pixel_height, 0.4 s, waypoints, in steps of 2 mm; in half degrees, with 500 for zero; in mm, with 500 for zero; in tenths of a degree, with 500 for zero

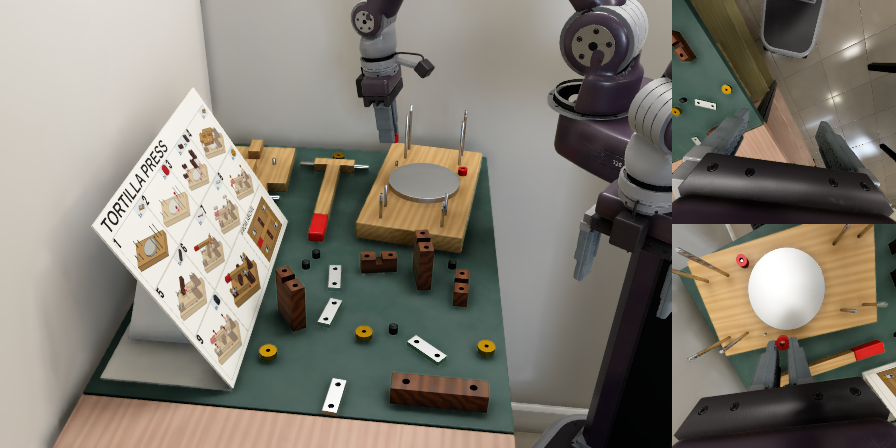R 96 615 1223, 15 99 -5, -33 0 -94, 16. L 343 546 676, 0 100 0, 73 0 -68, 94. Base. Camera 1602, 0 56 83, 100 1 0

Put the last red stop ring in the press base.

R391145470499493498484 L623284528500500500500 B500500500
